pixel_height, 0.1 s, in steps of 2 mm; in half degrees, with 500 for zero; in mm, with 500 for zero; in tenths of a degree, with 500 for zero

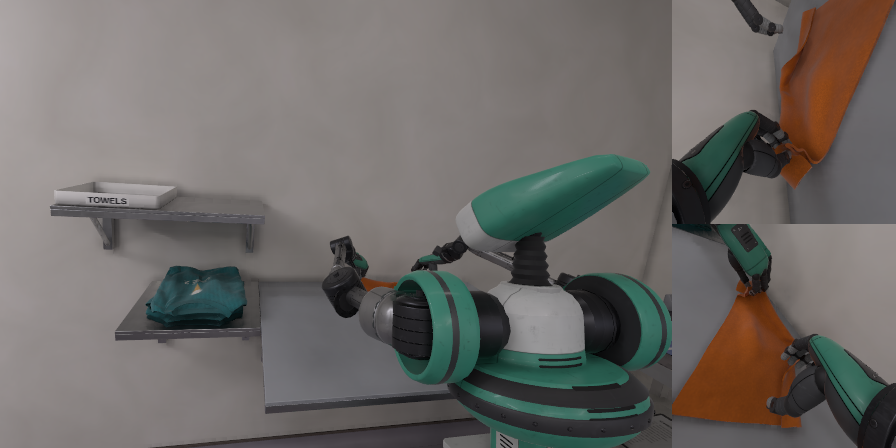R 354 432 1266, -7 99 9, -60 -12 79, 63, tips 15 8 125, 21 86 125, 4 86 125, -13 86 122, -28 88 109. L 104 460 1333, -20 84 50, -87 9 -49, 1, tips 14 -44 122, 22 -60 125, 4 -59 124, -13 -56 122, -27 -57 109. Base. Camera 1354, 2 19 98, 100 -9 0

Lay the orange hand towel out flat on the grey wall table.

R417289453495491497507t500496500i500503500m500503500r500503500l501501500 L352278447500500500499t505476487i498517493m501507497r500500500l500500500 B500500500
